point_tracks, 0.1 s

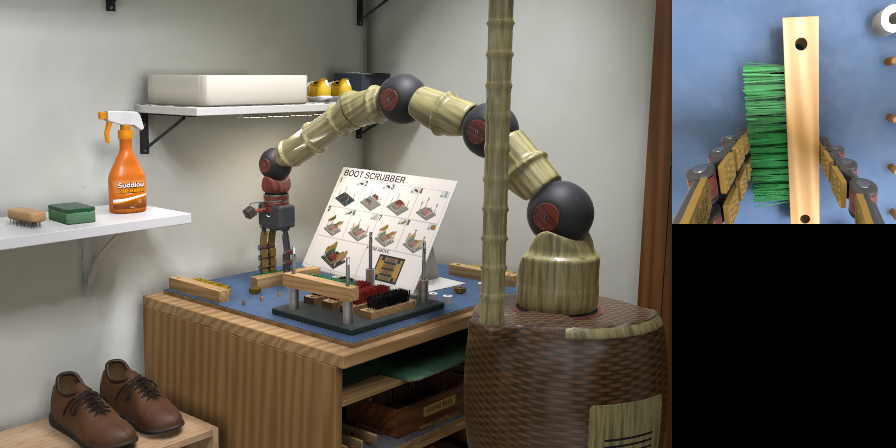R -148 125 2296, 0 98 17, 65 13 -75, 62. Base. Camera 541, 1 -99 -17
0: (275.7, 225.8, 2.276)
1: (266.8, 269.8, 2.327)
2: (286.4, 275.3, 2.265)
base: (0.000, 0.000, 0.000)

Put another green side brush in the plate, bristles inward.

0: (276.0, 223.3, 2.274)
1: (268.2, 267.7, 2.322)
2: (285.4, 272.5, 2.268)
